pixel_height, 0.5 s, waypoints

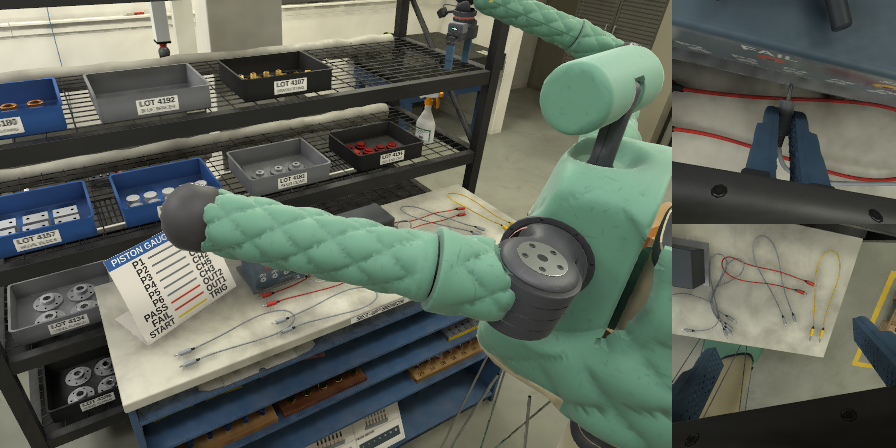R 392 405 1567, 0 100 0, 60 0 80, 110. L -66 906 1124, -17 94 29, 85 0 52, 11. Camera 957, 2 55 84, 100 -3 0

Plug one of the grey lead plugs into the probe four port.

R456061553500500500500 L303272046500500500489
